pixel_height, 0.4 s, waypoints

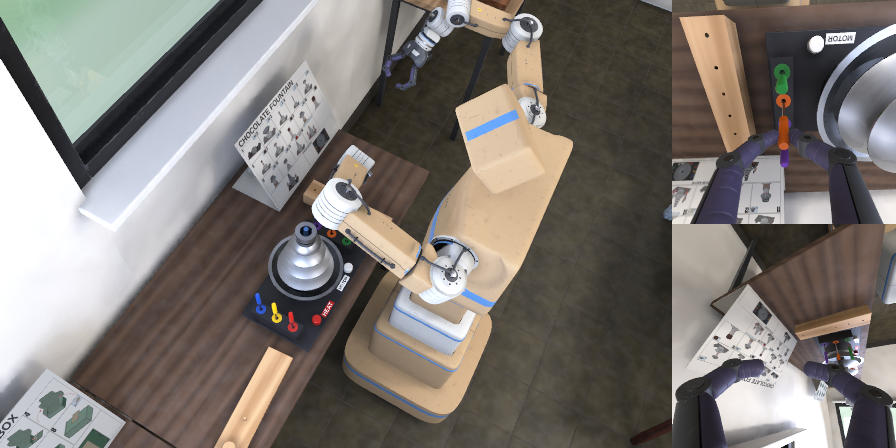R 246 1344 1308, -56 76 -34, 51 0 -86, 40, tips 0 -29 130, 0 28 131. L 64 1476 886, -13 99 8, -49 0 -87, 8, tips 0 12 146, 0 -12 147. Base. Camera 1647, 4 87 50, 100 -5 0

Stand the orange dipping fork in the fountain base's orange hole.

R390081303500500500499t500500500i500500500 L331217149500500500492t500494498i500510496 B500500500
